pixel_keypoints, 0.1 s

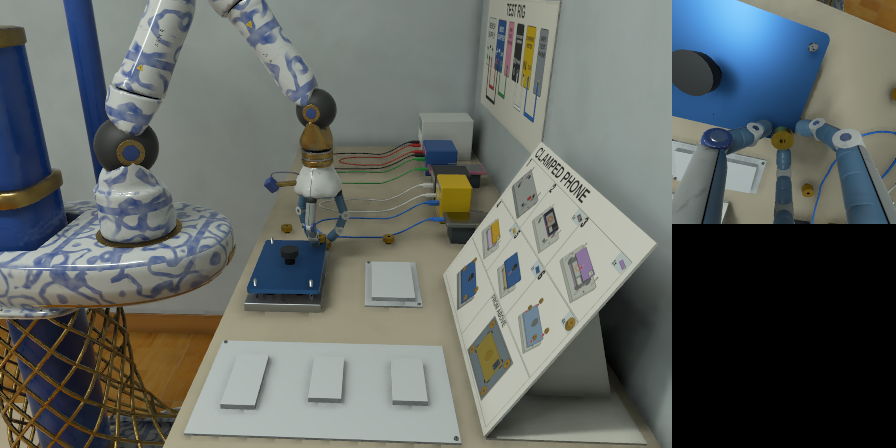R -33 23 1114, 1 92 39, 28 -38 88, 32, tips 0 -24 147, 21 12 147, -21 12 146. Base. Camera 505, -1 -92 -38

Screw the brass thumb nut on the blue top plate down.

R481429500484523502480508498i500500500m500500500 B500500500
